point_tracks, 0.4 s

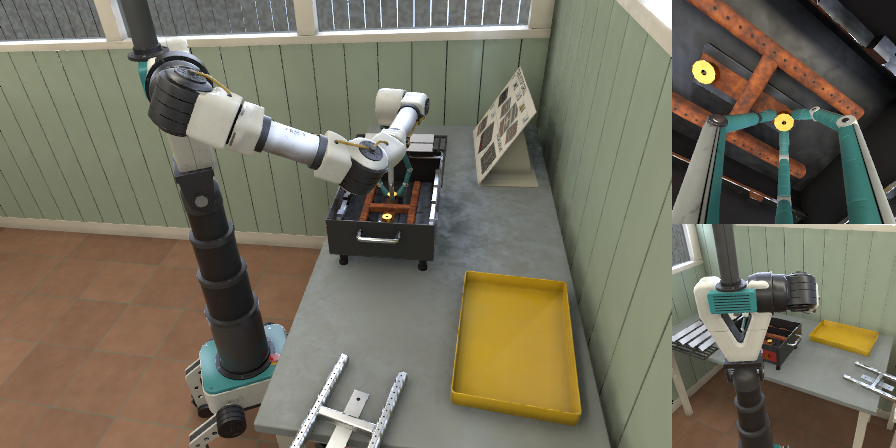R 172 -89 1544, 8 82 57, 14 -58 80, 25, tips 0 -19 200, 16 9 200, -16 9 200. Base. Camera 908, -9 -82 -57
0: (390.8, 158.7, 1.476)
1: (391.3, 197.7, 1.526)
2: (392.0, 189.9, 1.562)
3: (0.000, -0.019, 0.200)
4: (0.016, 0.009, 0.200)
5: (-0.016, 0.009, 0.200)
base: (0.000, 0.000, 0.000)

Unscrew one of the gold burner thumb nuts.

0: (390.6, 158.6, 1.476)
1: (391.1, 195.9, 1.535)
2: (391.7, 191.4, 1.556)
3: (0.000, 0.001, 0.193)
4: (-0.007, -0.003, 0.190)
5: (0.007, -0.005, 0.190)
